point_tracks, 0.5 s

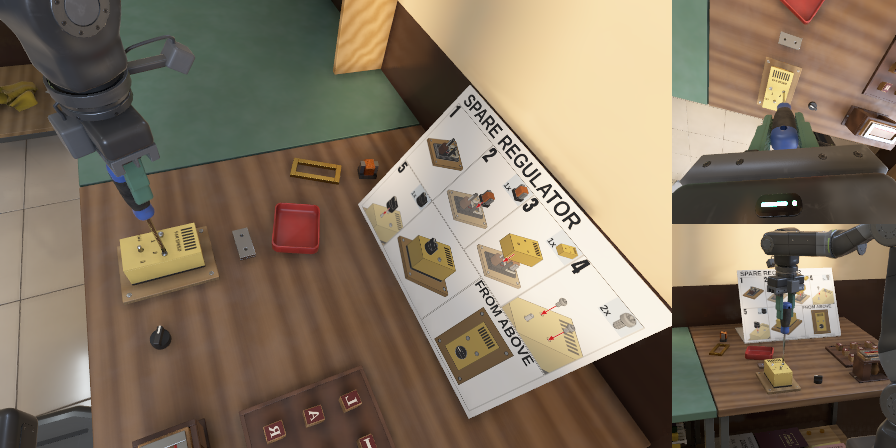R -248 -51 483, -13 58 81, 67 65 -36, 31. Camera 1363, 12 -58 -81
0: (97.4, 100.1, 0.386)
1: (122.3, 169.0, 0.492)
2: (143.0, 194.6, 0.474)

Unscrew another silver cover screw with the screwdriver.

0: (96.4, 98.4, 0.386)
1: (142.7, 168.8, 0.495)
2: (120.4, 192.1, 0.470)
